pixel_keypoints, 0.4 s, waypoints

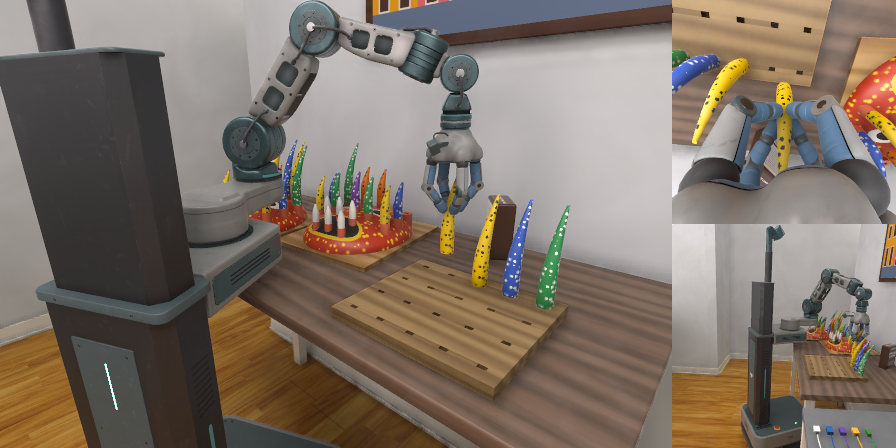R 244 -40 856, 3 95 32, -11 -31 94, 14, tips 0 -15 156, 16 0 157, 0 18 157, -17 0 156. Base. Camera 1203, -3 -95 -32

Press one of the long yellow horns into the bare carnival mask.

R592357644592433648589430629t500520488i469500478m500469479r530500479 B500500500
